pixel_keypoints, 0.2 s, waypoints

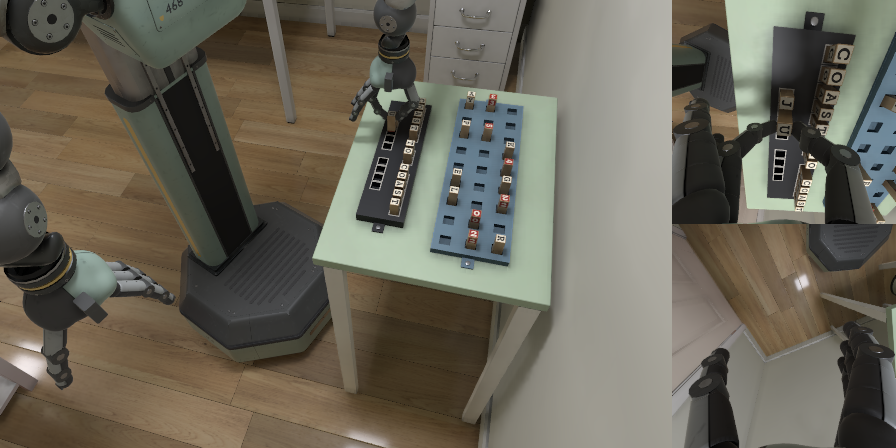R -285 134 634, 7 58 81, 59 -68 44, 126, tips 0 -75 145, 23 74 147, 0 74 147, -23 74 147. L 120 -239 1082, 6 59 81, 96 17 -20, 13, tips 0 16 144, 23 -87 141, 0 -14 146, -23 -80 144. Base. Camera 803, -7 -59 -81

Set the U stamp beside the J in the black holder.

R228587500 L556269507559339508550338505t500493497i500500500m500512495r500500500 B500500500
